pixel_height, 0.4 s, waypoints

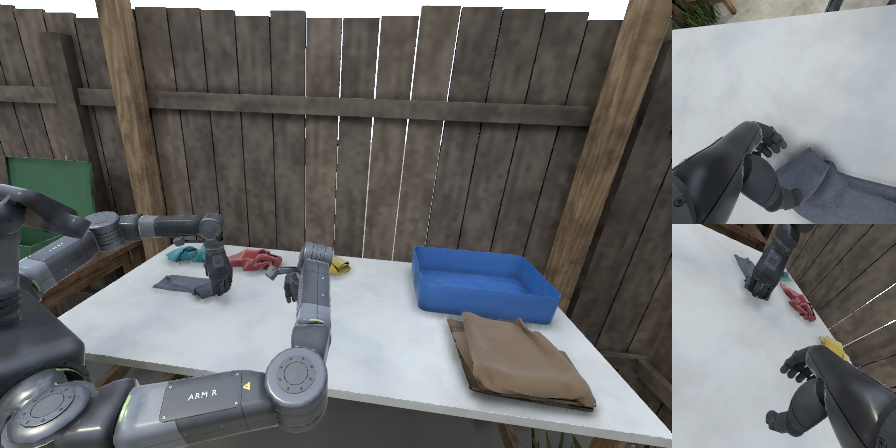R -97 528 742, 0 100 0, -45 0 89, 58, tips 15 10 124, 21 83 125, 4 83 125, -13 83 122, -28 86 109. L -411 582 933, -35 82 45, -50 -57 65, 63, tips 15 -8 125, 21 -85 125, 4 -86 125, -13 -86 121, -28 -88 109. Base. Camera 641, 1 35 94, 100 -4 0

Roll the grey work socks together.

R294304113500500500501t500500500i500500500m500500500r500499500l500500500 L210288031488499491499t500500500i500500500l500500500 B500500500
